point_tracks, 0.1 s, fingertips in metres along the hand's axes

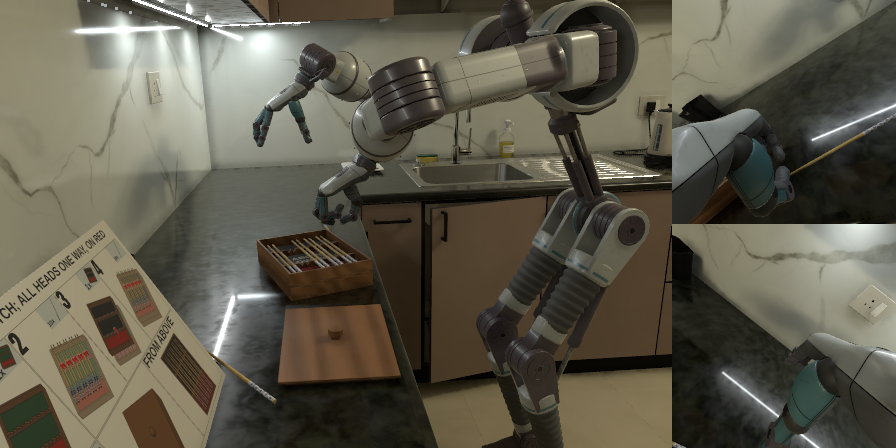R -155 -253 1686, 4 96 28, -98 9 -16, 119, tips 21 -14 152, 30 130 154, 6 130 154. L 5 3 1503, 5 96 27, 97 -11 21, 3, tips 24 -42 133, 27 -75 135, 8 -54 93. Base. Camera 1284, -4 -96 -28
0: (280.5, 97.5, 1.652)
1: (306.2, 137.1, 1.697)
2: (259.8, 140.0, 1.675)
3 thumb: (0.021, -0.014, 0.152)
4 index: (0.030, 0.130, 0.154)
5 middle: (0.006, 0.130, 0.154)
10: (334.9, 180.1, 1.470)
11: (341.1, 223.8, 1.505)
12: (332.9, 224.7, 1.501)
13 thumb: (0.024, -0.042, 0.133)
14 index: (0.027, -0.075, 0.135)
15 middle: (0.008, -0.054, 0.093)
base: (0.000, 0.000, 0.000)

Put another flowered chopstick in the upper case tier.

0: (280.5, 97.6, 1.653)
1: (306.2, 137.2, 1.697)
2: (259.8, 140.1, 1.675)
5 middle: (0.006, 0.130, 0.155)
10: (335.8, 180.8, 1.475)
11: (341.8, 224.4, 1.511)
12: (333.6, 225.3, 1.506)
